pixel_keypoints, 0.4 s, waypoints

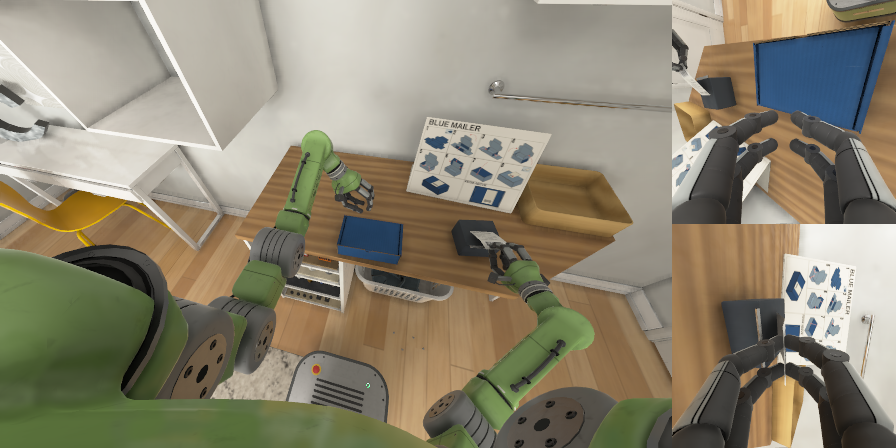R 491 76 675, 7 -55 83, 0 -83 -55, 0, tips 18 -5 146, 18 6 146, -18 6 146, -18 -5 146. L 97 -65 757, 58 58 57, -78 21 59, 13, tips 19 15 146, 18 -15 147, -18 -15 146, -18 15 146. Base. Camera 731, -3 -59 -81

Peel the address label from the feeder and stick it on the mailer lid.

R688563439660523449663514448t500512494i500480489m500482491r500519490 L508434500522473504533467496t500500500i500500499m500499500r500500500 B500500500
